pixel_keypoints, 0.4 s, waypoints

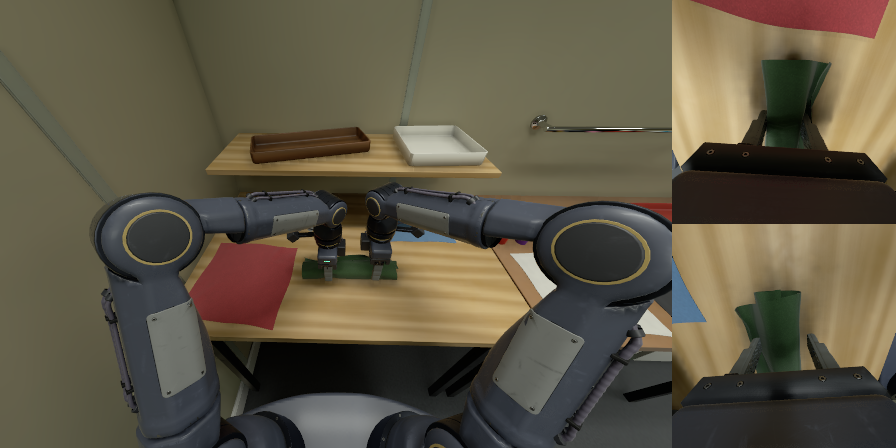R 107 116 632, 0 74 67, -2 67 -74, 66. L -20 131 650, 0 74 67, 2 -67 74, 45. Base. Head 0 42. Camera 549, 0 -74 -67

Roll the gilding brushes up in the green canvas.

R541522523534548518537585519 L491523500493554495492578505 E500500
